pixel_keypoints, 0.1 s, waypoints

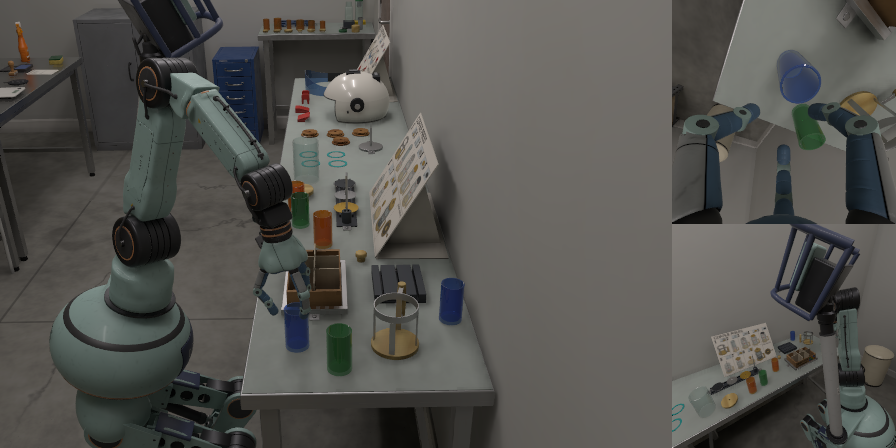R -84 161 1351, 18 92 36, 98 -18 -3, 63, tips 0 -39 146, 34 20 147, -34 19 147. Base. Camera 878, -1 -89 -45

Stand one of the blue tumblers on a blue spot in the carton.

R445531512439618510475604516t500500500i500500500m500500500 B500500500
